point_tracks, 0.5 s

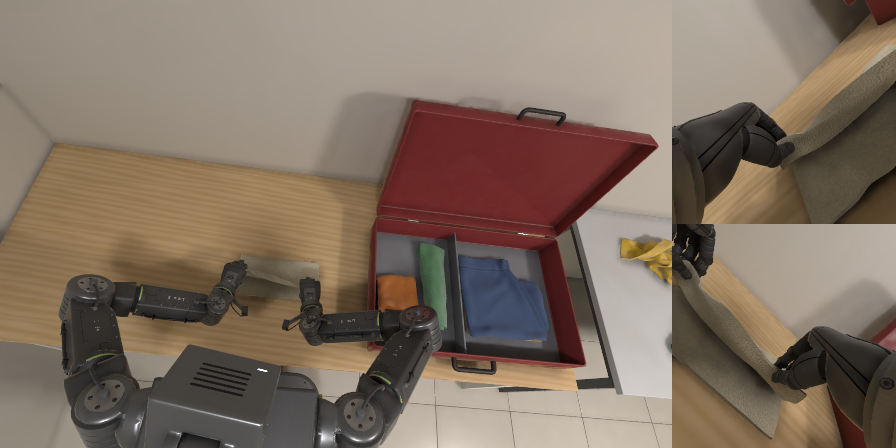R -105 203 1149, -15 4 99, -5 -100 4, 0, tips 13 33 105, 19 43 106, 2 41 106, -11 38 103, -23 40 92. L -303 158 1156, -1 6 100, -26 96 -6, 0, tips 16 -39 102, 13 -51 106, 3 -48 105, -11 -44 102, -23 -45 92. Base. Camera 1965, 12 -44 -89
0: (305.4, 290.6, 1.030)
1: (303.1, 288.3, 1.148)
2: (302.8, 282.1, 1.149)
3: (0.013, 0.033, 0.105)
4: (0.019, 0.043, 0.106)
5: (0.002, 0.041, 0.106)
6: (-0.011, 0.038, 0.103)
7: (-0.023, 0.040, 0.092)
10: (232.6, 274.3, 1.036)
11: (241.9, 274.1, 1.155)
12: (243.6, 268.2, 1.156)
13: (0.016, -0.039, 0.102)
14: (0.013, -0.051, 0.106)
15: (0.003, -0.048, 0.105)
16: (-0.011, -0.044, 0.102)
17: (-0.023, -0.045, 0.092)
base: (0.000, 0.000, 0.000)

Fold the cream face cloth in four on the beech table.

0: (304.9, 296.3, 1.042)
1: (302.5, 292.6, 1.160)
2: (302.3, 286.4, 1.160)
3: (0.018, 0.067, 0.086)
4: (0.015, 0.022, 0.095)
5: (0.004, 0.031, 0.100)
10: (232.5, 278.8, 1.044)
11: (242.0, 277.3, 1.164)
12: (243.6, 271.4, 1.165)
13: (0.017, -0.060, 0.089)
14: (0.016, -0.032, 0.098)
15: (0.004, -0.040, 0.101)
